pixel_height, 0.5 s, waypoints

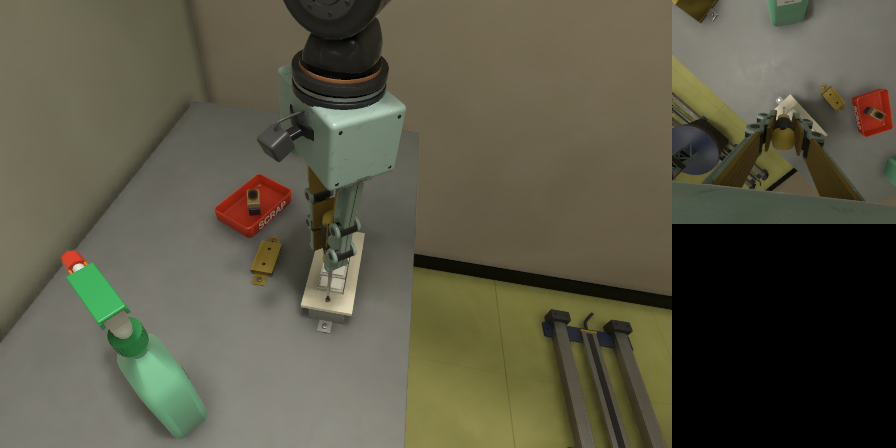R 13 428 352, 0 100 -1, -48 0 87, 31. Base. Camera 631, 4 74 67, 100 -5 0

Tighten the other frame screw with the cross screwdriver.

R328243202501566500469 B500500500
